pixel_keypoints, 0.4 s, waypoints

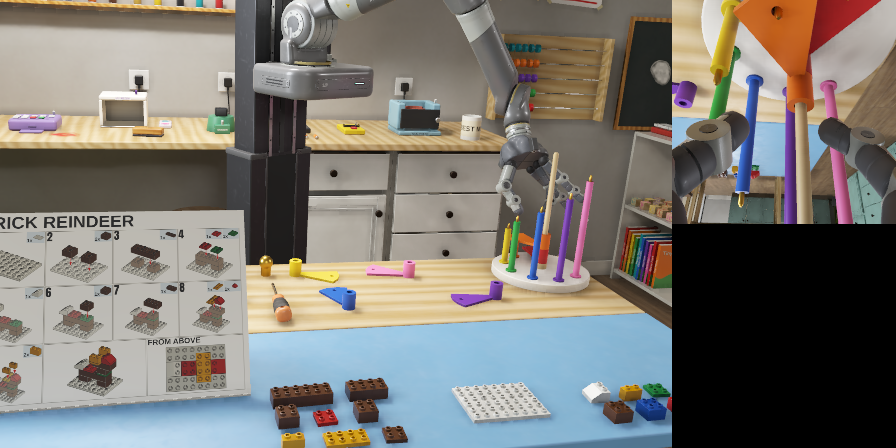R 473 -43 1694, 11 97 -23, 96 -5 26, 50, tips 0 -38 176, 30 118 162, 0 36 178, -30 119 162. Base. Camera 1311, 5 -96 -29

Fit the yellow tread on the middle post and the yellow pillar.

R653379506642448508672448503t500500500i500507495m500500500r500505495 B500500500
